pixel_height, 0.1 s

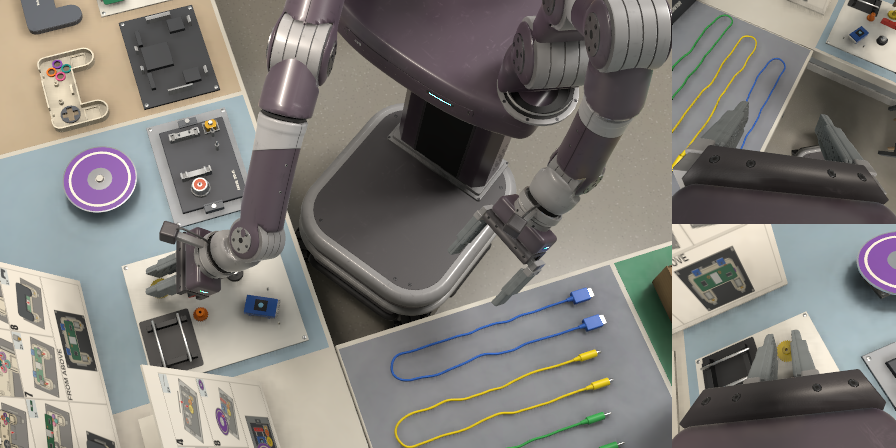R -219 1486 542, -72 69 -5, -6 1 100, 23. L 276 1416 539, -51 74 -43, -59 7 81, 94. Base. Camera 1521, 4 92 40, 100 -4 0

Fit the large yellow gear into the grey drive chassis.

R157282025500500500500 L479271105500500500500 B500500500
